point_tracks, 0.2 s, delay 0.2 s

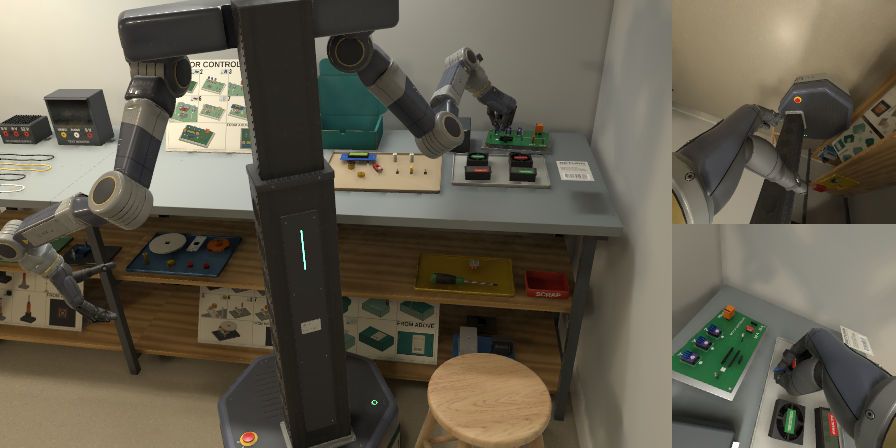R 478 -280 1729, 13 73 67, 93 13 -33, 0, tips 16 38 123, 17 54 125, 6 45 63, -10 43 56, -22 41 51. L -528 155 1394, 79 3 62, 2 -100 3, 96, tips 15 12 123, 21 -106 124, 4 -106 125, -13 -107 122, -28 -104 102. Base. Camera 1545, -6 -87 -50
0: (502.2, 89.8, 1.649)
1: (496.5, 126.0, 1.732)
2: (503.5, 126.6, 1.725)
3: (0.016, 0.038, 0.123)
4: (0.017, 0.054, 0.125)
5: (0.006, 0.045, 0.063)
6: (-0.010, 0.043, 0.056)
7: (-0.022, 0.041, 0.051)
10: (54.1, 291.3, 1.321)
11: (110.1, 264.5, 1.396)
12: (108.6, 314.2, 1.393)
13: (0.015, 0.012, 0.123)
14: (0.021, -0.106, 0.124)
15: (0.004, -0.106, 0.125)
16: (-0.013, -0.107, 0.122)
17: (-0.028, -0.104, 0.102)
base: (0.000, 0.000, 0.000)

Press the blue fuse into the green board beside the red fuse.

0: (534.2, 85.4, 1.682)
1: (529.3, 121.4, 1.764)
2: (536.4, 122.0, 1.755)
3: (0.017, 0.046, 0.121)
4: (0.018, 0.045, 0.121)
6: (-0.011, 0.043, 0.056)
7: (-0.021, 0.041, 0.051)
10: (54.1, 291.4, 1.320)
11: (110.1, 264.5, 1.396)
12: (108.7, 314.3, 1.393)
